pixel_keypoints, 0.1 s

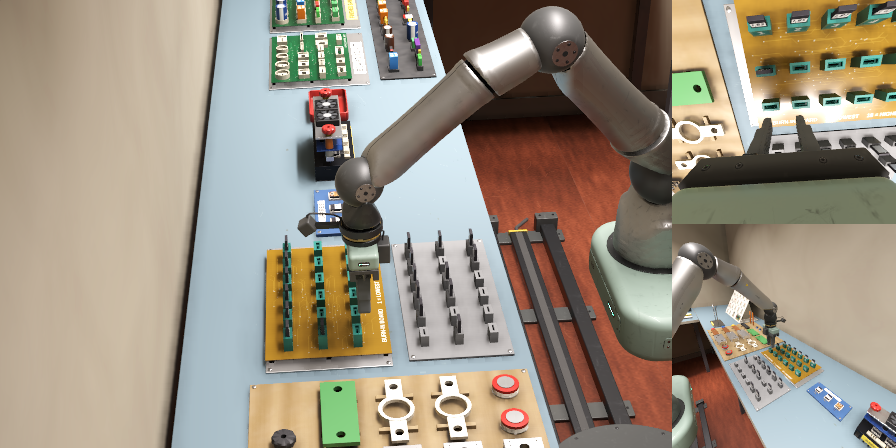R 45 123 1859, 4 84 54, -5 -53 84, 34. Base. Camera 1984, -4 -85 -53

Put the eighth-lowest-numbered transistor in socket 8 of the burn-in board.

R552509507555612507552585507 B500500500
